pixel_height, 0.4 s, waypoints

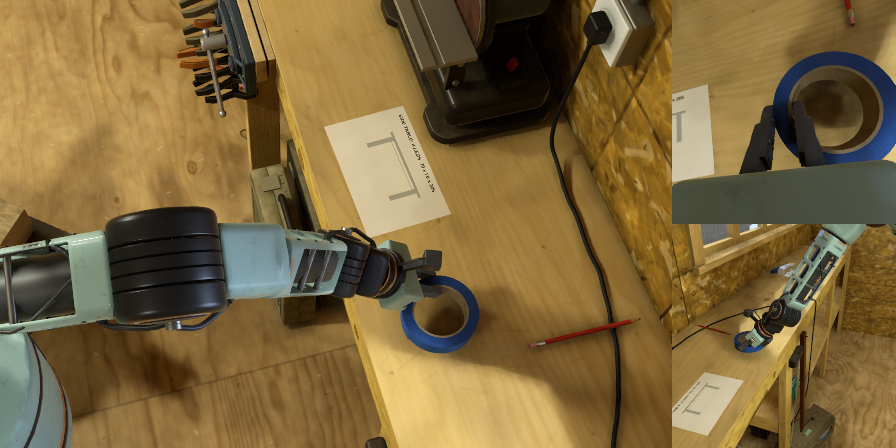R 203 1290 566, 68 71 19, 26 1 -97, 18. Camera 1327, 4 89 46, 100 -4 0

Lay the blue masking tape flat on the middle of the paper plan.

R409188091499478500482
